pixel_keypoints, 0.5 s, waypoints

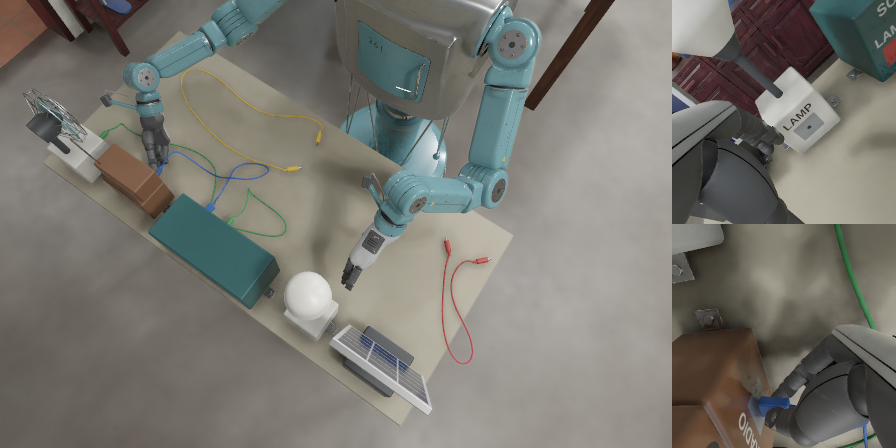R -456 -138 1146, 6 98 -19, 9 18 98, 0, tips 13 40 123, 15 59 126, 7 45 63. L 57 82 1003, -1 34 94, 57 -77 29, 96, tips 15 12 123, 21 -106 124, 4 -106 125. Base. Camera 1841, 1 -34 -94

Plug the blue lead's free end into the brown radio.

R321350500319415500323418500t502515495i503481494m500500500 L529529500 B500500500
